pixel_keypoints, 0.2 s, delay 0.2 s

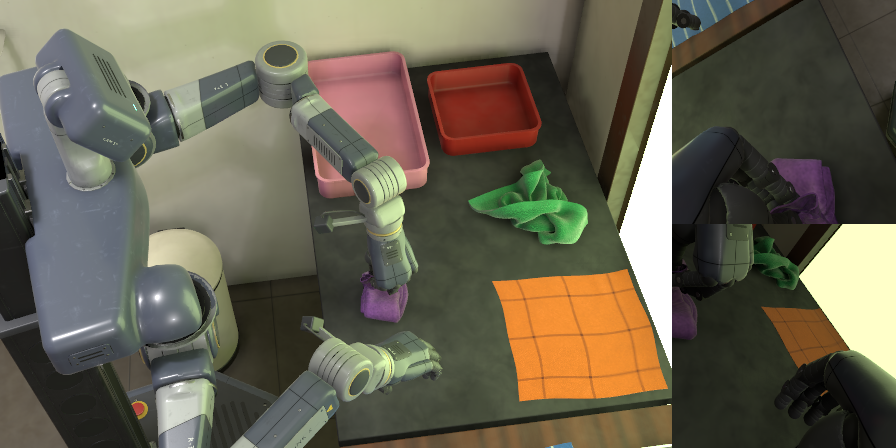R 103 240 1478, 11 57 81, 74 -59 32, 44, tips 15 17 124, 21 76 126, 4 76 126, -13 77 121, -28 79 109. L 71 95 1647, -11 25 96, -35 -91 20, 0, tips 14 -37 125, 21 -51 126, 4 -50 125, -13 -47 122, -28 -49 110. Base. Camera 1429, -5 -62 -78

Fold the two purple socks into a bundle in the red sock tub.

R559670500t500500500m500500500r500500500l500499500 L557625494546617496549634497t506465483i498520491m501508496r500500500l500500500 B500500500
